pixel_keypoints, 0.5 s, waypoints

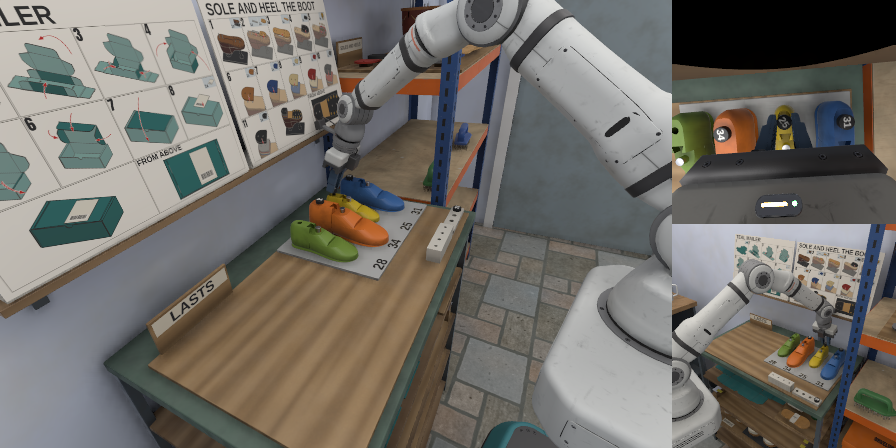R -7 -106 966, -24 74 63, 47 -48 74, 20. Base. Camera 501, -7 -86 -51

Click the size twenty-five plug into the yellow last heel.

R507390505492452499501439510 B500500500
